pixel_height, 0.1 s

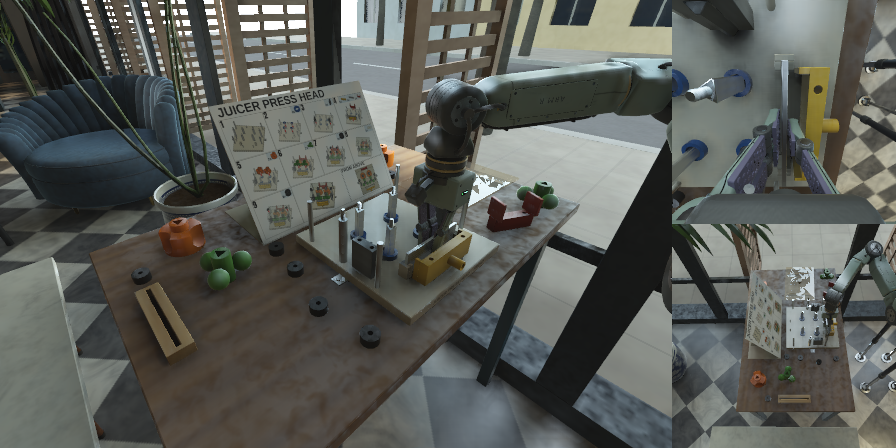R 174 364 496, 1 100 0, 65 -1 -76, 10. Base. Camera 422, -1 54 84, 100 1 0

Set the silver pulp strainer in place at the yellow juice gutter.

R431242057500500500511 B500500500
